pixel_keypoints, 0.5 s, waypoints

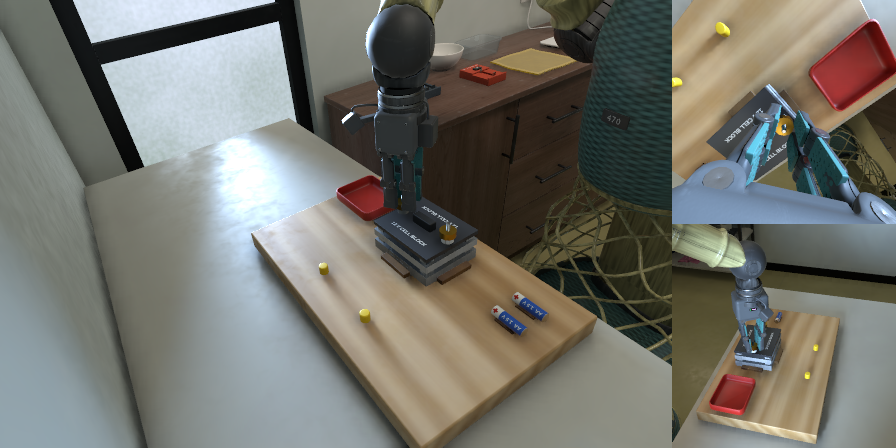R 107 -48 686, 11 79 60, 42 -58 70, 20. Camera 504, -11 -80 -60

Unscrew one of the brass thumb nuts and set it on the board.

R564349501569457512560451490
